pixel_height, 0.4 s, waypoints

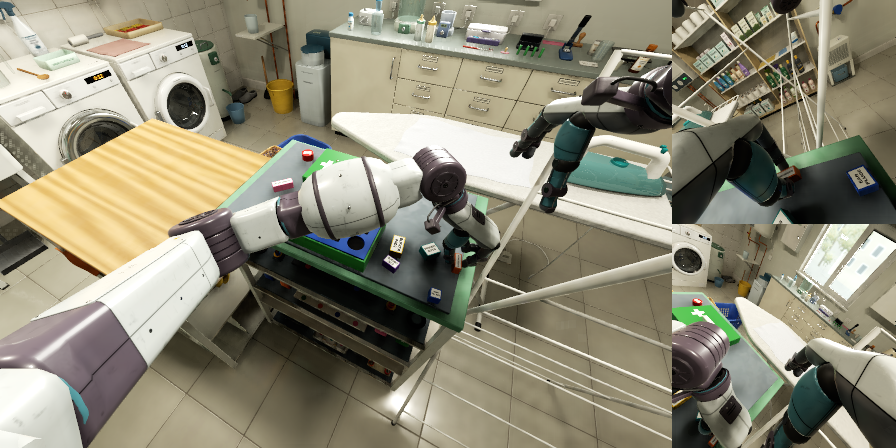R 348 298 367, 0 100 0, 14 0 99, 119, tips 21 -14 152, 30 130 154, 6 130 155. L 292 537 341, -1 100 0, -98 -1 21, 3, tips 21 -41 154, 24 -75 155, 9 -54 93. Camera 575, 0 77 64, 100 0 0

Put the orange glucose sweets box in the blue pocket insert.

R533172277 L459255051500499500497t501489497i502510497m500501496
